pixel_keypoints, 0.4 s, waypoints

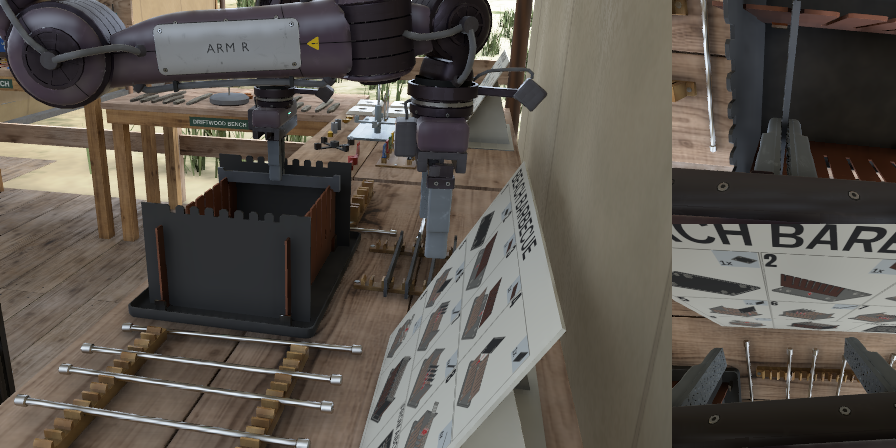R 104 1 697, -2 94 34, -8 34 -94, 110. L -104 -91 1145, -1 93 38, -21 37 -91, 5. Base. Camera 457, 2 -94 -34

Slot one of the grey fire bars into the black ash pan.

R602334500591472500598534500 L436362500438462511443451513
